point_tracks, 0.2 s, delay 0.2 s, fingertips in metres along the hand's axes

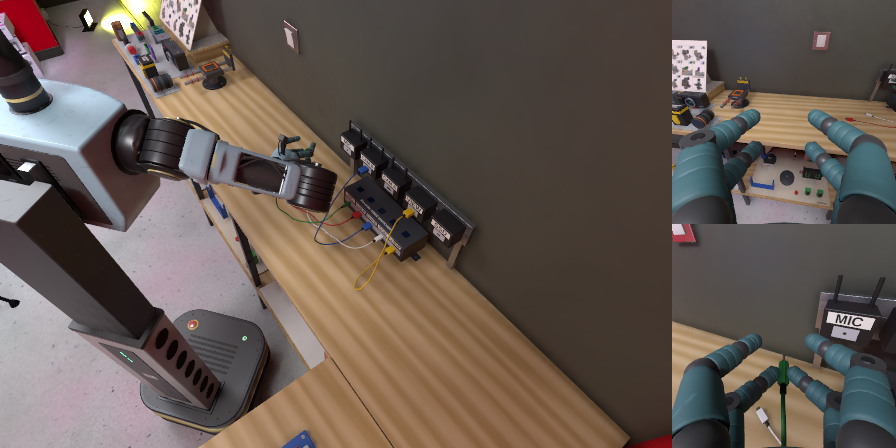R -99 -238 1211, 51 -52 69, 86 41 -32, 40, tips 19 -28 131, 19 28 131, -19 10 129, -19 -11 130. L -796 -373 1164, 72 -40 57, 68 57 -46, 44, tips 19 30 131, 19 -30 131, -19 -30 131, -19 30 131. Base. Camera 1852, 0 -62 -79
0: (280.0, 162.6, 1.129)
1: (295.2, 143.3, 1.221)
2: (311.3, 149.9, 1.202)
3 thumb: (0.019, -0.028, 0.131)
4 index: (0.019, 0.028, 0.131)
5 middle: (-0.019, 0.010, 0.129)
6 ring: (-0.019, -0.011, 0.130)
10: (22.6, 107.9, 1.096)
11: (73.7, 103.4, 1.150)
12: (65.7, 94.3, 1.179)
13 thumb: (0.019, 0.030, 0.131)
14 index: (0.019, -0.030, 0.131)
15 middle: (-0.019, -0.030, 0.131)
16 ring: (-0.019, 0.030, 0.131)
base: (0.000, 0.000, 0.000)

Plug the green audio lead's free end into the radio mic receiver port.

0: (296.3, 161.6, 1.141)
1: (321.5, 146.2, 1.222)
2: (333.8, 156.3, 1.193)
4 index: (0.019, 0.029, 0.131)
5 middle: (-0.019, -0.011, 0.117)
6 ring: (-0.019, 0.010, 0.119)
10: (22.6, 107.9, 1.095)
11: (73.7, 103.4, 1.150)
12: (65.8, 94.3, 1.179)
13 thumb: (0.019, 0.031, 0.131)
14 index: (0.019, -0.031, 0.131)
